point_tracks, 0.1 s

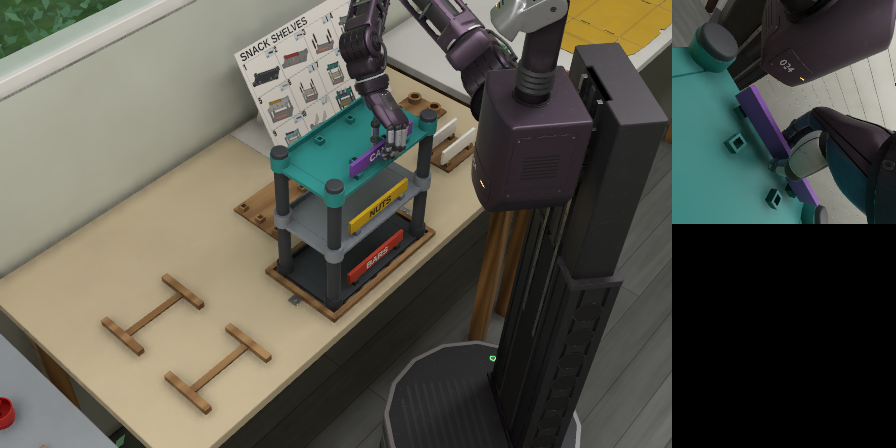R 90 -143 1633, -23 82 52, 83 45 -32, 18, tips 13 24 105, 18 55 105, 3 54 105, -11 54 102, -23 56 92. Base. Camera 1405, 1 -70 -71
0: (399.2, 91.7, 1.570)
1: (373.7, 144.2, 1.639)
2: (390.5, 152.4, 1.627)
3: (0.013, 0.024, 0.105)
4: (0.018, 0.055, 0.105)
5: (0.003, 0.054, 0.105)
6: (-0.011, 0.054, 0.102)
7: (-0.023, 0.056, 0.092)
base: (0.000, 0.000, 0.000)

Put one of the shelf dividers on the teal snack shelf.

0: (399.4, 84.7, 1.559)
1: (373.1, 137.5, 1.629)
2: (391.1, 146.3, 1.615)
3: (0.013, 0.022, 0.105)
4: (0.018, 0.056, 0.105)
5: (0.003, 0.057, 0.105)
6: (-0.011, 0.057, 0.102)
7: (-0.023, 0.059, 0.092)
